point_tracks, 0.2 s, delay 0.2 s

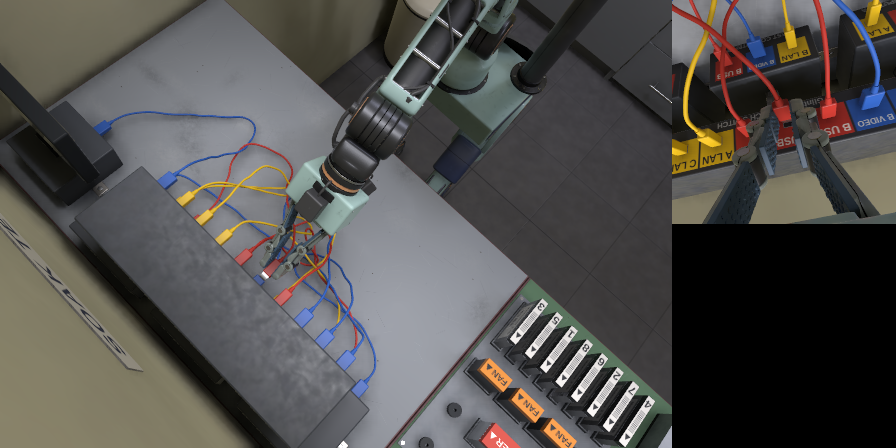R -93 59 809, -53 67 52, 71 69 -15, 15. Base. Camera 1786, 12 -32 -94
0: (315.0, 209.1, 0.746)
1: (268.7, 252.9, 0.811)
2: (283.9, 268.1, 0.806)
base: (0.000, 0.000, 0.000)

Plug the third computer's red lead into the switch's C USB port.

0: (309.4, 214.1, 0.742)
1: (266.5, 260.8, 0.806)
2: (275.5, 269.8, 0.803)
